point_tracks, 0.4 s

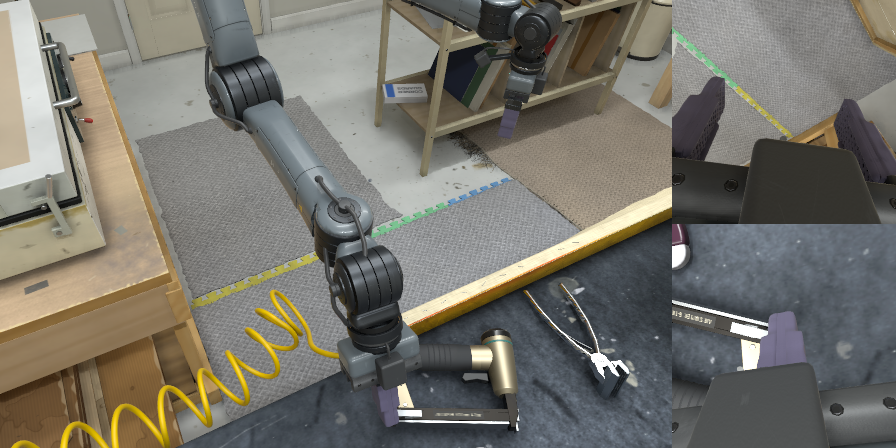R 70 255 695, 15 91 39, -93 27 -25, 0. L 379 -229 1116, 0 68 73, -40 67 -63, 94. Base. Camera 733, 0 -68 -73
0: (375.9, 338.7, 0.648)
1: (393.4, 408.5, 0.697)
2: (380.1, 413.8, 0.692)
10: (524.1, 67.8, 1.028)
11: (504.2, 132.3, 1.080)
12: (513.7, 104.0, 1.152)
base: (0.000, 0.000, 0.000)

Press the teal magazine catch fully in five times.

0: (374.3, 344.7, 0.660)
1: (391.9, 412.9, 0.709)
2: (378.2, 418.4, 0.704)
10: (524.1, 67.9, 1.028)
11: (504.1, 132.3, 1.080)
12: (513.7, 104.0, 1.152)
